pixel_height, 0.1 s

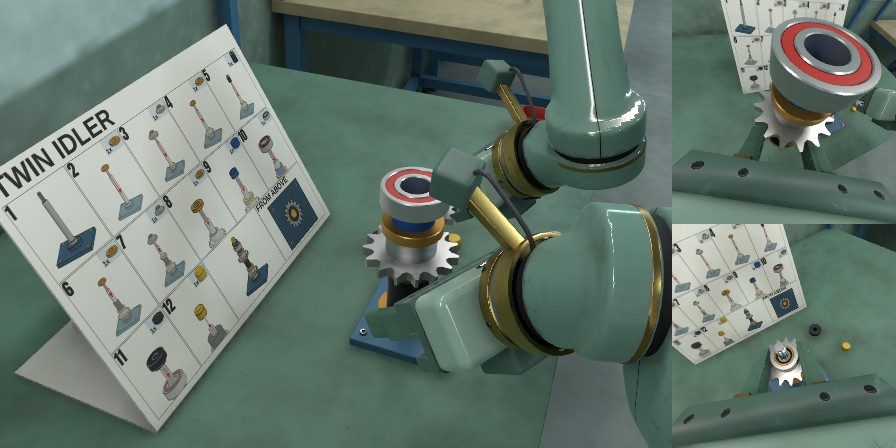R 100 427 627, -56 64 52, 68 0 73, 35. L 56 367 390, -46 65 61, 80 0 60, 42. Base. Camera 610, 0 60 80, 100 0 0

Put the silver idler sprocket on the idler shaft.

R426216155500500500490 L409305245500500500490 B500500500
